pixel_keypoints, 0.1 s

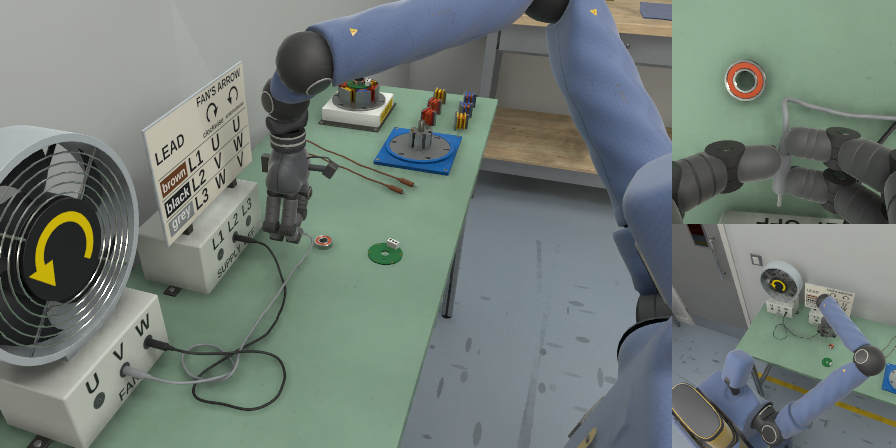R -81 14 1075, 0 82 57, -29 54 -79, 2, tips 0 -14 159, 15 10 161, -15 12 161. Base. Camera 1517, -1 -82 -57

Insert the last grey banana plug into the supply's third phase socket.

R448425503452505501449511505t500520486i500483489m500482489 B500500500
